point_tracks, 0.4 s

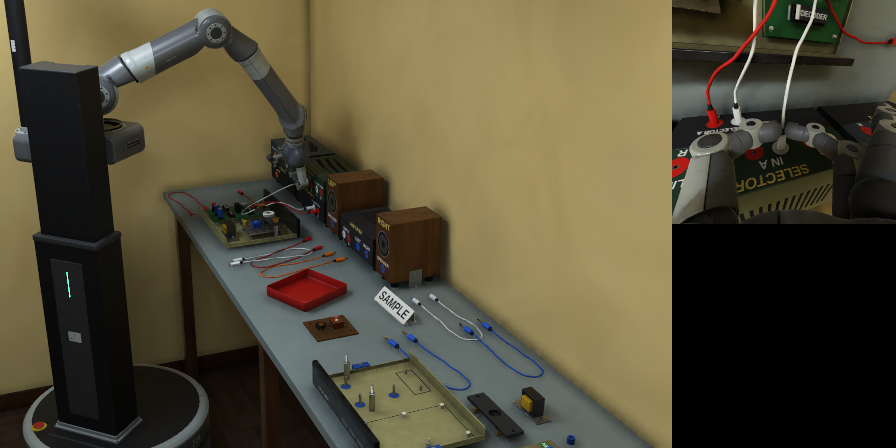R -135 -141 2975, 1 75 66, -41 -60 69, 2, tips 0 -15 158, 30 115 165, 0 11 160, -30 115 165. Base. Camera 1860, 0 -93 -36
0: (294.3, 154.0, 2.896)
1: (297.0, 183.8, 2.967)
2: (294.6, 180.2, 2.982)
3: (0.000, -0.015, 0.158)
4: (0.030, 0.115, 0.165)
5: (0.000, 0.011, 0.160)
6: (-0.030, 0.115, 0.165)
base: (0.000, 0.000, 0.000)

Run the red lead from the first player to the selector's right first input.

0: (286.7, 147.3, 2.894)
1: (288.9, 178.8, 2.959)
2: (284.1, 173.7, 2.981)
3: (0.000, -0.019, 0.158)
4: (0.030, 0.124, 0.157)
5: (0.000, 0.017, 0.160)
6: (-0.030, 0.124, 0.157)
